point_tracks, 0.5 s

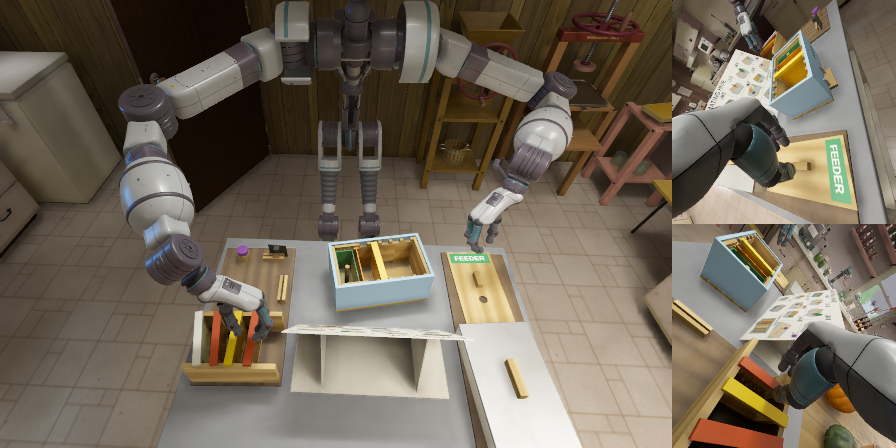R -212 253 860, 0 86 51, 100 0 -1, 26, tips 21 34 154, 30 81 155, 6 81 155. L 430 52 1046, 14 82 56, 88 -37 31, 31, tips 21 -32 153, 30 -84 155, 6 -84 154. Base. Camera 954, 0 -68 -73
0: (239.9, 290.1, 0.798)
1: (237.2, 328.1, 0.860)
2: (256.4, 328.3, 0.859)
3: (0.021, 0.034, 0.154)
4: (0.030, 0.081, 0.155)
5: (0.006, 0.081, 0.155)
10: (485.8, 206.1, 0.979)
11: (488.5, 237.3, 1.054)
12: (475.4, 244.0, 1.038)
13: (0.021, -0.032, 0.153)
14: (0.030, -0.084, 0.155)
15: (0.006, -0.084, 0.154)
base: (0.000, 0.000, 0.000)

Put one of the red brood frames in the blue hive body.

0: (243.1, 294.5, 0.813)
1: (239.9, 331.4, 0.875)
2: (258.8, 331.6, 0.875)
4: (0.030, 0.082, 0.155)
13: (0.022, -0.032, 0.153)
14: (0.030, -0.083, 0.155)
